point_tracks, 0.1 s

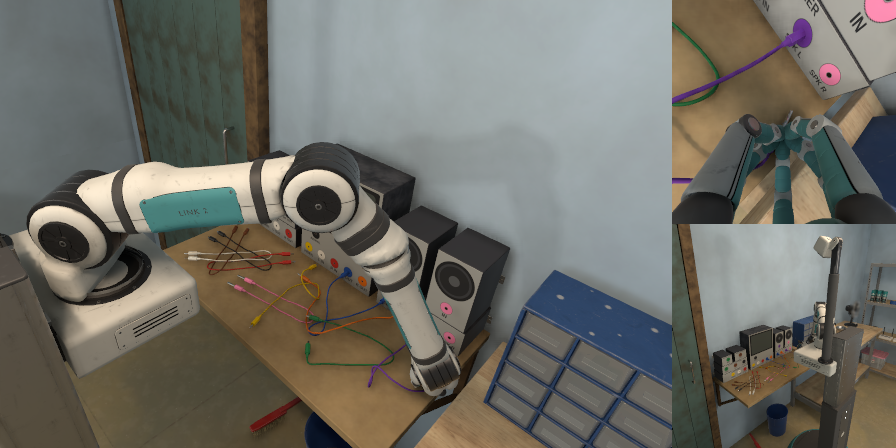R 227 339 1009, 20 34 92, 76 54 -36, 0, tips 0 -8 141, 10 -3 141, 4 6 142, -6 5 142, -11 -4 141. Base. Camera 853, 7 -83 -55
0: (433.5, 367.5, 0.899)
1: (429.3, 366.7, 1.013)
2: (436.5, 372.4, 1.005)
3: (0.000, -0.008, 0.141)
4: (0.010, -0.003, 0.141)
5: (0.004, 0.006, 0.142)
6: (-0.006, 0.005, 0.142)
7: (-0.011, -0.004, 0.141)
base: (0.000, 0.000, 0.000)

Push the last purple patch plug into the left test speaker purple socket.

0: (432.6, 370.3, 0.903)
1: (427.1, 368.0, 1.018)
2: (437.2, 375.9, 1.008)
3: (0.000, -0.015, 0.144)
4: (0.015, -0.003, 0.144)
5: (0.009, 0.009, 0.143)
6: (-0.010, 0.009, 0.144)
7: (-0.017, -0.003, 0.144)
